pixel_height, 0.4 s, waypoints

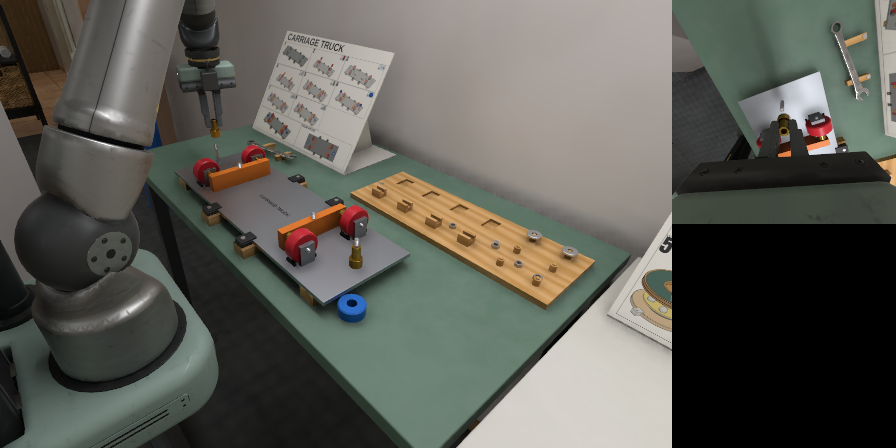R -271 313 894, 0 100 0, 91 0 42, 14. Base. Camera 423, 1 55 84, 100 -1 0

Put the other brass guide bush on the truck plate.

R211125097501499500494 B500499500
